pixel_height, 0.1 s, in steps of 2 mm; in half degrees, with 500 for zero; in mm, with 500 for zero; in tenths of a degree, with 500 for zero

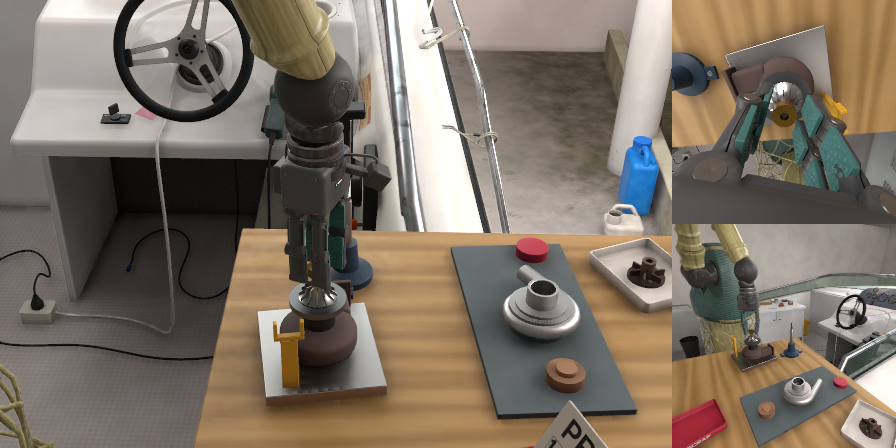R -22 624 889, 0 100 0, -40 0 -91, 33. Base. Camera 1597, 0 54 84, 100 0 0

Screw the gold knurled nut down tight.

R317260486499448500500 B500500500
